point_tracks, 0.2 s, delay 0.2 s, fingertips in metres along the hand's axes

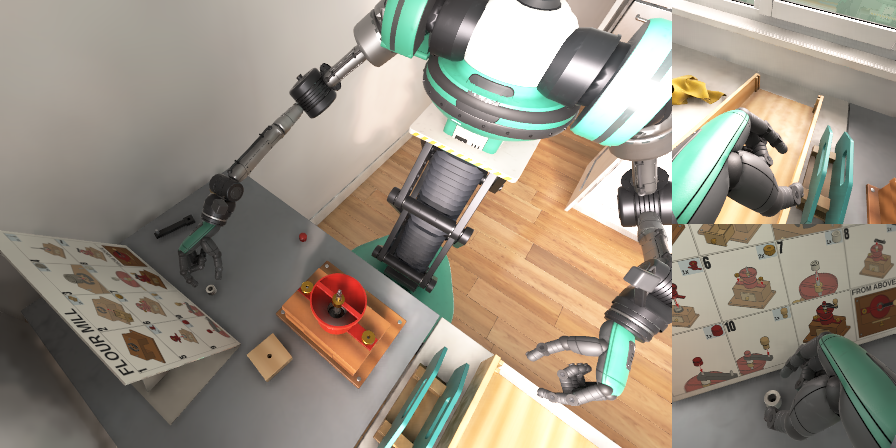R -311 129 783, 20 94 26, -94 27 -23, 23, tips 15 20 124, 15 73 125, 6 43 74, -10 40 66, -21 39 60. L 329 240 526, -74 36 56, 3 -82 57, 24, tips 15 -20 124, 15 -74 125, 6 -43 74, -10 -40 66, -22 -39 60. Base. Camera 775, 5 -57 -82
0: (188.7, 230.0, 0.752)
1: (214.1, 274.4, 0.788)
2: (195.5, 280.0, 0.778)
3 thumb: (0.015, 0.020, 0.124)
4 index: (0.015, 0.073, 0.125)
5 middle: (0.006, 0.043, 0.074)
6 ring: (-0.010, 0.040, 0.066)
7 little: (-0.021, 0.039, 0.060)
10: (634.1, 363.8, 0.459)
11: (535.8, 358.4, 0.539)
12: (544.7, 388.0, 0.514)
13 thumb: (0.015, -0.020, 0.124)
14 index: (0.015, -0.074, 0.125)
15 middle: (0.006, -0.043, 0.074)
16 ring: (-0.010, -0.040, 0.066)
17 little: (-0.022, -0.039, 0.060)
base: (0.000, 0.000, 0.000)

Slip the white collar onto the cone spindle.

0: (190.5, 232.5, 0.755)
1: (215.6, 276.5, 0.793)
2: (197.2, 282.0, 0.783)
3 thumb: (0.015, 0.019, 0.124)
4 index: (0.015, 0.074, 0.125)
10: (633.9, 363.7, 0.459)
11: (535.6, 358.5, 0.539)
12: (544.7, 388.1, 0.514)
14 index: (0.015, -0.073, 0.125)
15 middle: (0.006, -0.044, 0.073)
17 little: (-0.021, -0.039, 0.060)
